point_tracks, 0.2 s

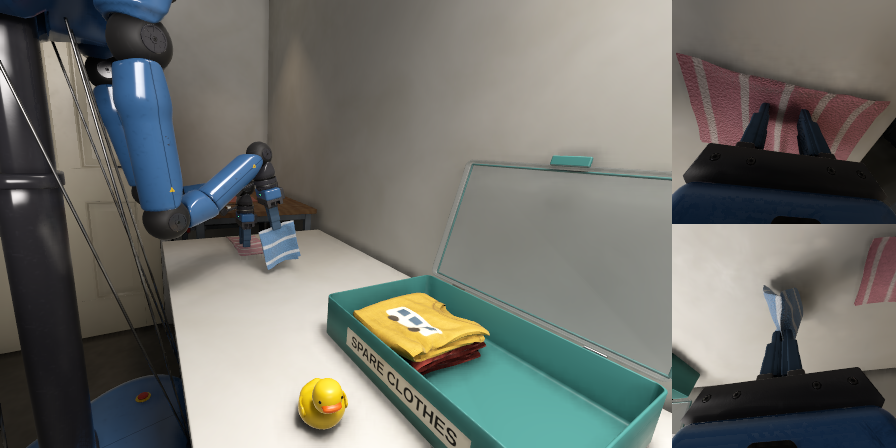R -192 4 1000, 15 93 33, -53 -21 82, 3. L -364 73 1261, -6 97 22, -52 -22 83, 40. Base. Camera 1169, 6 -97 -22
0: (266.0, 187.7, 0.961)
1: (275.9, 225.1, 0.991)
2: (273.1, 223.6, 1.010)
10: (243.9, 211.9, 1.235)
11: (241.8, 239.3, 1.286)
12: (246.1, 243.4, 1.236)
base: (0.000, 0.000, 0.000)

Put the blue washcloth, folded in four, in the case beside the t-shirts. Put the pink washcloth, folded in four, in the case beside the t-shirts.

0: (266.0, 187.8, 0.961)
1: (276.0, 225.3, 0.990)
2: (273.0, 223.6, 1.011)
10: (243.9, 213.0, 1.236)
11: (241.9, 240.3, 1.287)
12: (246.1, 244.4, 1.237)
